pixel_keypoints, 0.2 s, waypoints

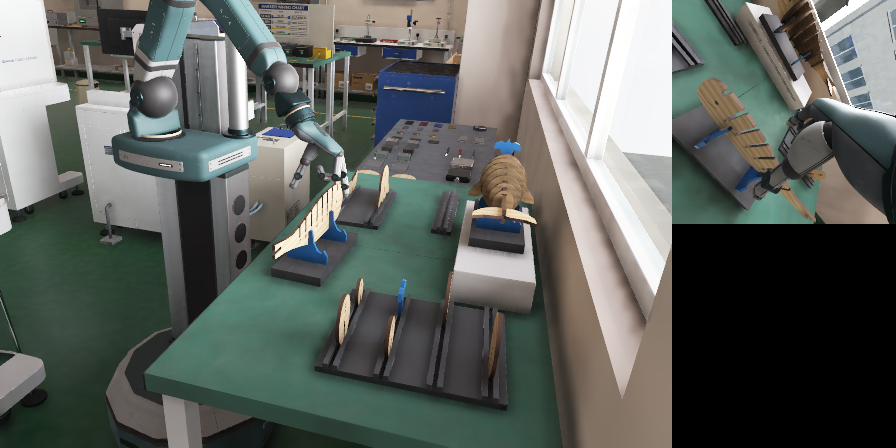R -34 -77 1122, -15 98 15, 96 18 -19, 70, tips 15 -11 123, 15 105 124, 6 43 78. Base. Camera 541, 3 -92 -40

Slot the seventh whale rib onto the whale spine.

R492360500462439501504450499t500499500i500501500m500500496 B500500500
